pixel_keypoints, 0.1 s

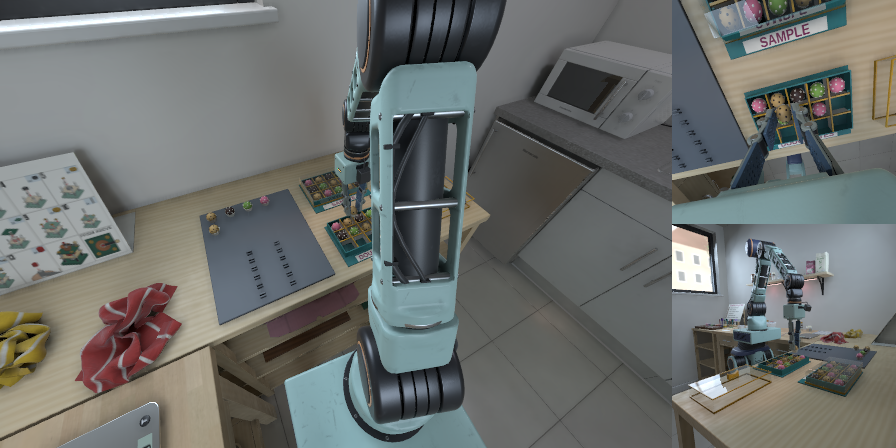R 52 -53 748, 1 65 76, 89 -35 29, 27. Base. Camera 626, 0 -66 -75

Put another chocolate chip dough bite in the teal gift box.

R539421512530472512541466508
